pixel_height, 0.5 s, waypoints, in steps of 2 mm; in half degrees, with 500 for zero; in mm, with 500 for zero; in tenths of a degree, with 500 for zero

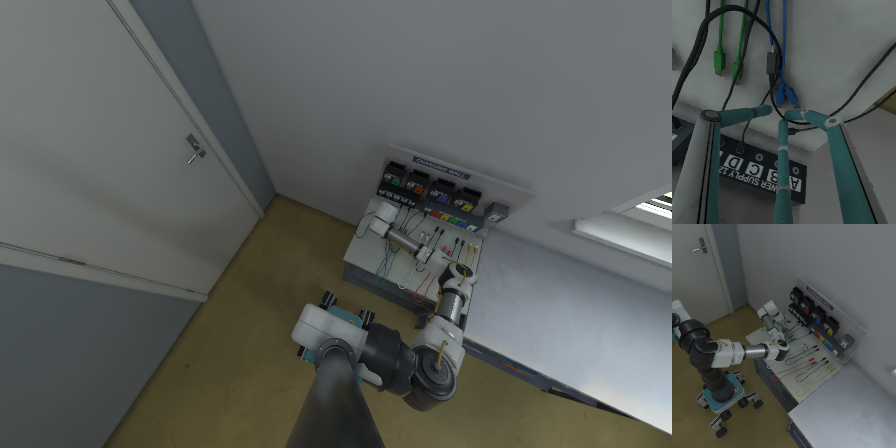R 273 1115 546, 21 92 34, -84 0 54, 16, tips 0 -27 199, 6 4 202, -8 3 200. Base. Camera 1932, 0 91 42, 100 0 0

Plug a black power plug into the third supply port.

R381214429494477501497t500500500i498499499m501501500
